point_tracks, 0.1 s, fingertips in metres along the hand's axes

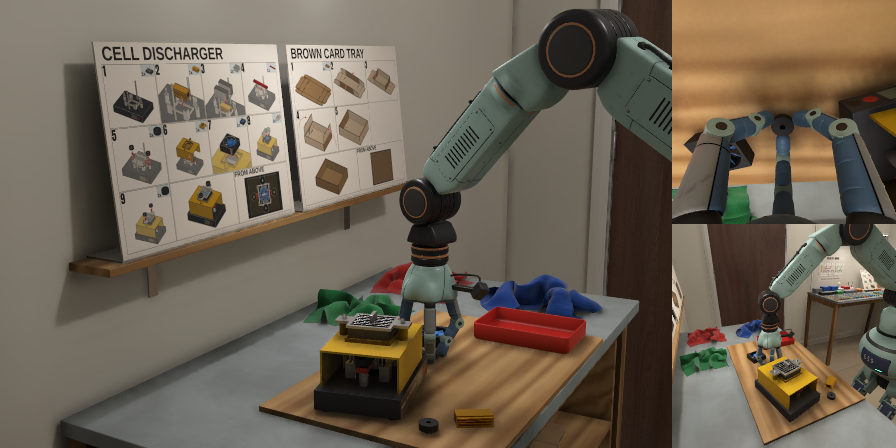R 153 208 1345, 1 98 19, -91 9 -40, 25, tips 0 -22 146, 18 9 146, -18 9 146. Base. Camera 495, -1 -98 -20
0: (428.6, 278.9, 1.323)
1: (440.0, 347.8, 1.354)
2: (416.1, 352.0, 1.336)
3 thumb: (0.000, -0.022, 0.146)
4 index: (0.018, 0.009, 0.146)
5 middle: (-0.018, 0.009, 0.146)
base: (0.000, 0.000, 0.000)

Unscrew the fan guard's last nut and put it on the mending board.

0: (428.6, 278.8, 1.323)
1: (440.7, 347.6, 1.355)
2: (415.3, 352.1, 1.335)
3 thumb: (0.000, -0.023, 0.146)
4 index: (0.019, 0.010, 0.146)
5 middle: (-0.020, 0.010, 0.146)
